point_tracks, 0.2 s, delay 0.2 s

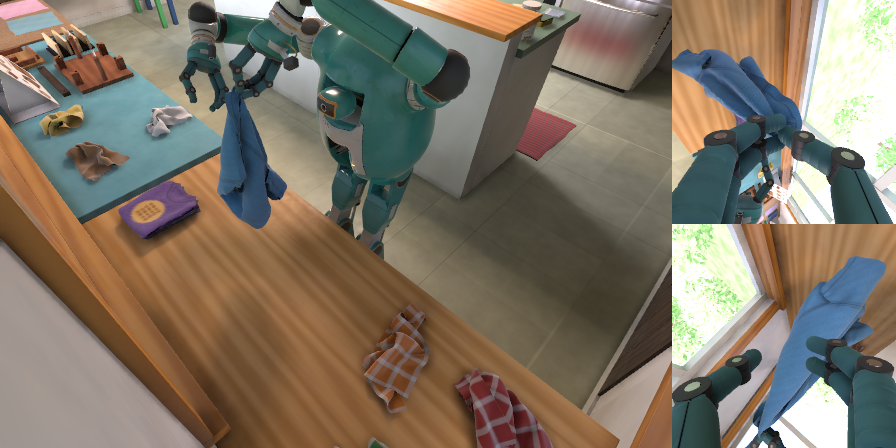R -333 -312 1013, 7 99 -15, 64 7 76, 43, tips 0 -31 146, 12 30 147, -12 29 147. L -194 -279 821, -62 64 46, -59 1 -81, 0, tips 0 3 142, 12 -6 145, -12 -5 145. Base. Camera 1761, 0 -67 -74
0: (202.8, 56.2, 1.032)
1: (192.2, 95.9, 0.989)
2: (214.6, 103.6, 1.037)
3: (0.000, -0.031, 0.146)
4: (0.012, 0.030, 0.147)
5: (-0.012, 0.029, 0.147)
10: (272.4, 37.2, 0.766)
11: (236.8, 85.8, 0.813)
12: (244.4, 88.3, 0.829)
13: (0.000, 0.003, 0.142)
14: (0.012, -0.006, 0.145)
15: (-0.012, -0.005, 0.145)
base: (0.000, 0.000, 0.000)

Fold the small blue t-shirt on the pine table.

0: (197.4, 64.2, 1.061)
1: (189.6, 103.0, 1.015)
2: (217.1, 108.2, 1.067)
3: (0.000, -0.037, 0.146)
4: (0.012, 0.036, 0.147)
5: (-0.012, 0.036, 0.147)
10: (268.7, 27.6, 0.760)
11: (233.3, 77.6, 0.806)
12: (240.9, 80.2, 0.823)
13: (0.000, -0.017, 0.129)
14: (0.012, 0.013, 0.135)
15: (-0.012, 0.012, 0.135)
